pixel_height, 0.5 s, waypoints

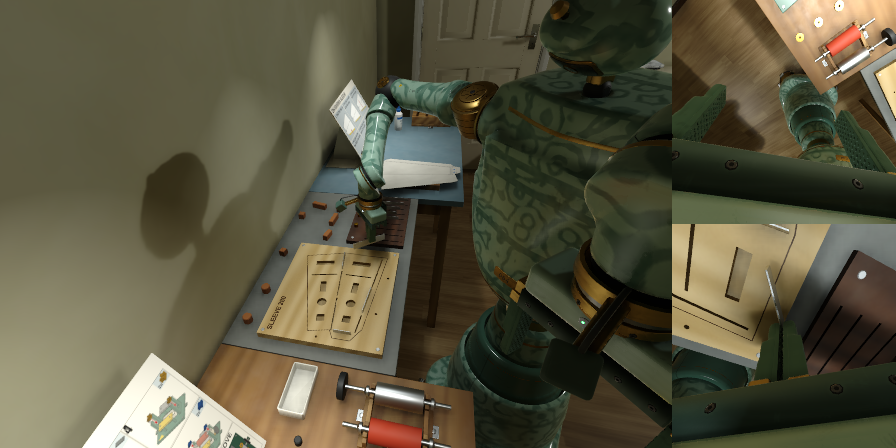R 51 691 835, 0 100 0, -37 0 93, 2. L 177 319 157, 0 100 0, -43 0 90, 110. Base. Camera 762, -5 60 80, 100 8 0

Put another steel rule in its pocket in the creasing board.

R351266071500435500498 L567393443 B500500500
